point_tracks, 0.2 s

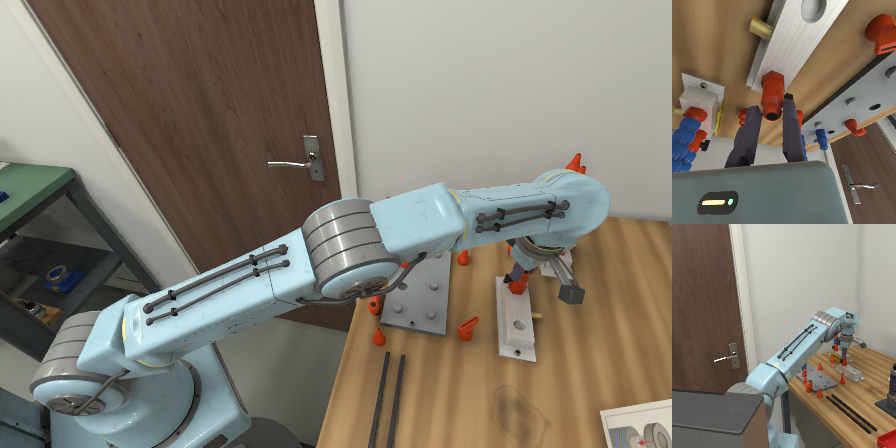R 338 92 632, 7 64 77, -90 36 -23, 26. Camera 633, -12 -72 -69
0: (543.5, 232.6, 0.539)
1: (526.9, 267.6, 0.637)
2: (507.6, 277.4, 0.626)

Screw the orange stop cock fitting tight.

0: (548.0, 232.5, 0.539)
1: (526.7, 266.6, 0.638)
2: (512.7, 280.4, 0.621)
